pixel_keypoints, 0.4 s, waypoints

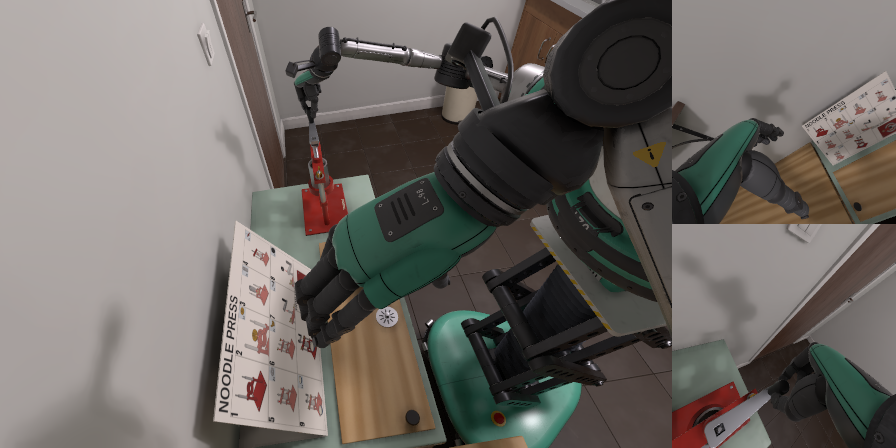R -77 -328 975, 8 68 73, -63 -53 57, 9, tips 16 29 124, 16 59 126, 7 45 63, -10 43 56, -21 39 53. L 39 61 309, 9 65 75, 98 -18 5, 96, tips 15 12 123, 21 -106 124, 4 -106 125, -13 -107 122, -28 -104 102. Base. Camera 837, -9 -65 -75

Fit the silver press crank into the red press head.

R467272506475336508471332503t502519494i503482493m500500500r500500500l501500500 L543458500 B500500500
